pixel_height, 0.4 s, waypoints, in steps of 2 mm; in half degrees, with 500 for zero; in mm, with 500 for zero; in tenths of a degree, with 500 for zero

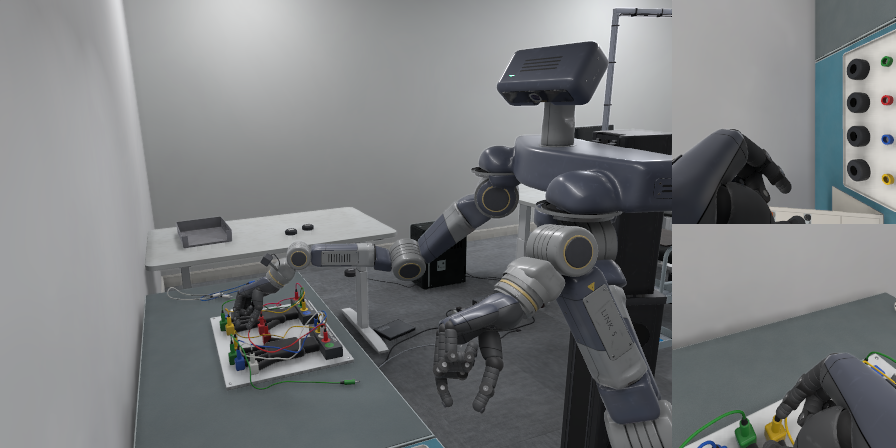R -273 581 1213, -24 86 -44, -88 0 48, 12, tips 15 28 124, 15 65 126, 6 44 76, -10 40 67, -21 39 60. L 148 378 547, -21 77 -61, 95 0 -32, 12, tips 15 -28 125, 15 -67 126, 6 -44 74, -10 -40 66, -22 -39 59. Base. Camera 1451, -1 25 97, 100 4 0

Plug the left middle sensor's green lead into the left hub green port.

R250315443506496497500t500500500i499500499m500500498r500500500l500500500 L462398537500500500501t500500500i500500500m500500500r500500500l500500500 B500500500
